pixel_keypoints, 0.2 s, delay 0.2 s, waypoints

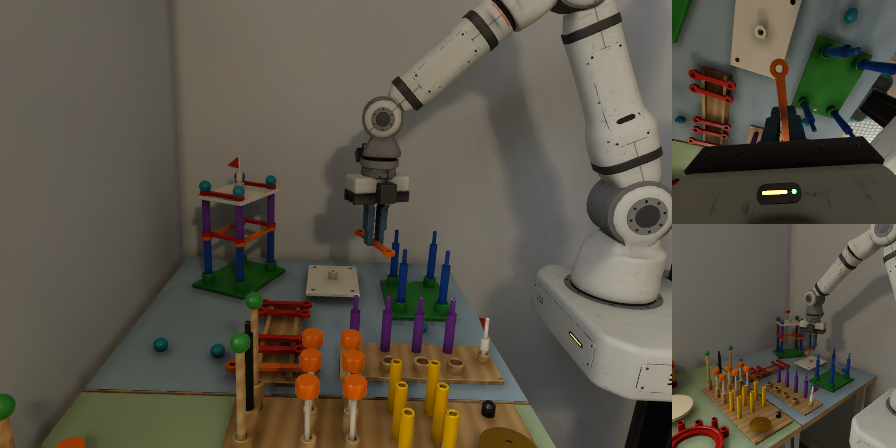R 71 27 926, -5 96 29, 92 -7 39, 11. Camera 433, 4 -96 -29

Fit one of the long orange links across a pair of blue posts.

R567413536557504541567504529
